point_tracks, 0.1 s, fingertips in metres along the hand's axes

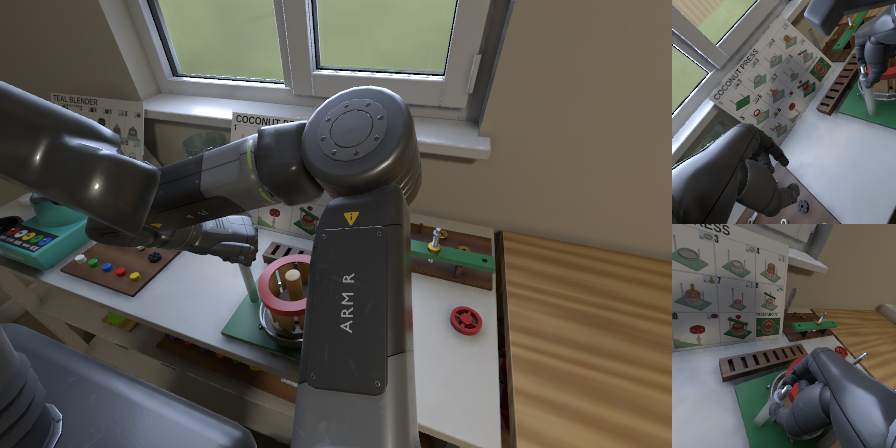R -175 58 566, -3 59 81, 92 -30 26, 6, tips 17 31 124, 16 59 125, 7 45 62, -10 43 56, -22 42 50. L -401 -32 585, 4 77 64, -71 47 -53, 14, tips 15 -26 124, 15 -67 126, 7 -43 74, -10 -40 66, -22 -39 59. Base. Camera 1288, -4 -77 -64
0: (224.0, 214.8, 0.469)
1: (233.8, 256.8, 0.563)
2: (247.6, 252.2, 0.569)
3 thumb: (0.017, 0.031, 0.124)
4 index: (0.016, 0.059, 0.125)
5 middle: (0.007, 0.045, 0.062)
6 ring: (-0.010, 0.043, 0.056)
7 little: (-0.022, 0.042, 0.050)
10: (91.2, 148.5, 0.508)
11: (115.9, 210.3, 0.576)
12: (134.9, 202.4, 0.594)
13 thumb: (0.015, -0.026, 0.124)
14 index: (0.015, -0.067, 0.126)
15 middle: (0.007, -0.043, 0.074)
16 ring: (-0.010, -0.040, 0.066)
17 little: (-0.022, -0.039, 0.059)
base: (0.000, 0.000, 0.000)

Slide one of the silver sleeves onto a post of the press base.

0: (224.0, 214.7, 0.469)
1: (235.2, 256.3, 0.563)
2: (246.0, 252.7, 0.568)
3 thumb: (0.018, 0.047, 0.118)
4 index: (0.019, 0.043, 0.119)
7 little: (-0.021, 0.041, 0.051)
10: (90.7, 148.5, 0.507)
11: (115.5, 210.4, 0.575)
12: (134.6, 202.4, 0.593)
13 thumb: (0.016, -0.026, 0.124)
15 middle: (0.007, -0.044, 0.073)
17 little: (-0.021, -0.038, 0.058)
